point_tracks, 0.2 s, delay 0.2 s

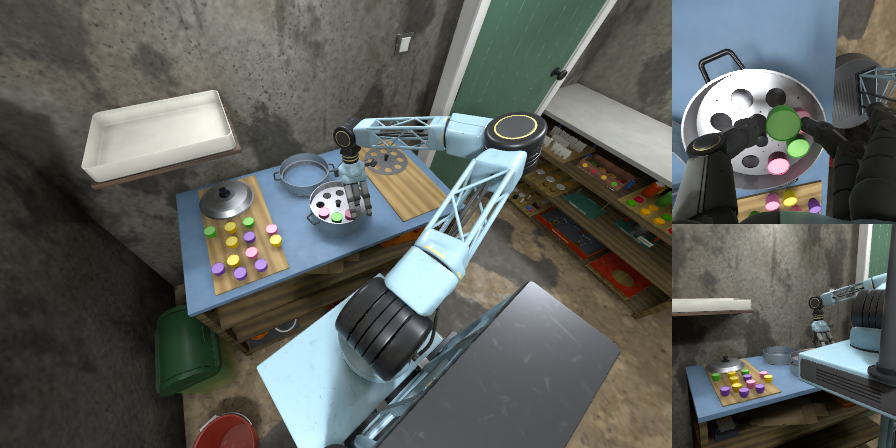R 69 -109 1065, 9 69 72, 25 68 -69, 42, tips 0 -35 175, 30 111 167, 0 30 178, -30 110 168. Camera 925, 0 -61 -80
0: (350.4, 171.7, 0.979)
1: (349.7, 191.7, 1.086)
2: (354.3, 201.0, 1.044)
3: (0.000, -0.035, 0.175)
4: (0.030, 0.111, 0.167)
5: (0.000, 0.030, 0.178)
6: (-0.030, 0.110, 0.168)

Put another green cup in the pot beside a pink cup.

0: (353.3, 174.9, 1.004)
1: (353.1, 195.0, 1.106)
2: (356.8, 202.0, 1.074)
3: (0.000, -0.032, 0.175)
4: (0.030, 0.110, 0.167)
5: (0.000, 0.027, 0.178)
6: (-0.030, 0.110, 0.167)
